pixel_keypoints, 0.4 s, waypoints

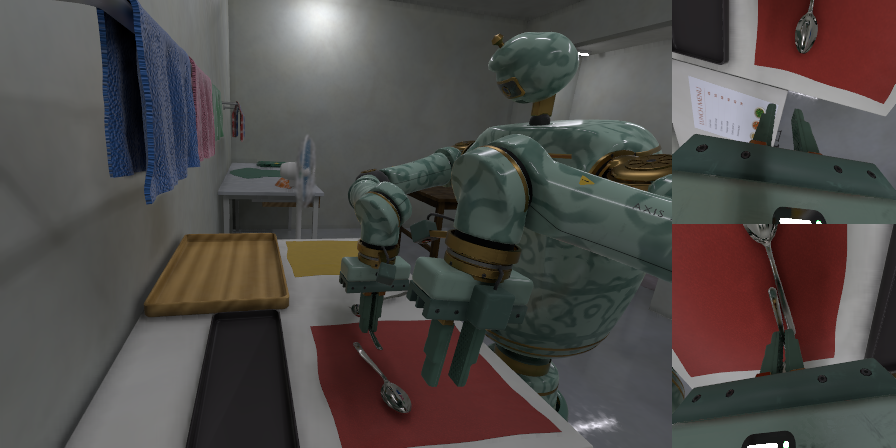R 58 178 631, -9 96 26, -96 -1 -29, 6. L 118 160 385, -18 96 22, 96 12 27, 24. Base. Camera 386, 6 -96 -26

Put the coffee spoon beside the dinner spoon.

R551577466548672466536674468 L637565499625718499590718499 B500500500
